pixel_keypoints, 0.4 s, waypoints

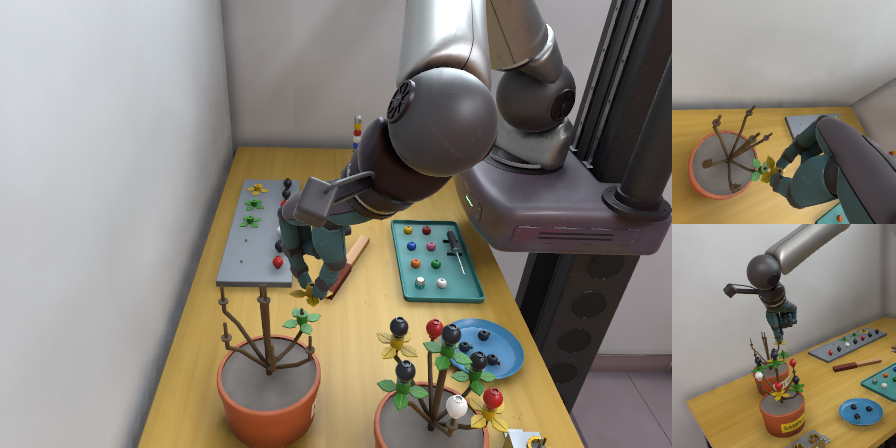R -24 61 535, -4 84 55, -73 -40 56, 0, tips 16 37 124, 16 57 125, 7 45 63, -10 43 56, -22 41 51. Camera 522, 3 -84 -54

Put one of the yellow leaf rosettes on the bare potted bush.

R475492457481649462468634463t502514495i502487495m500500500r500501501l500500500
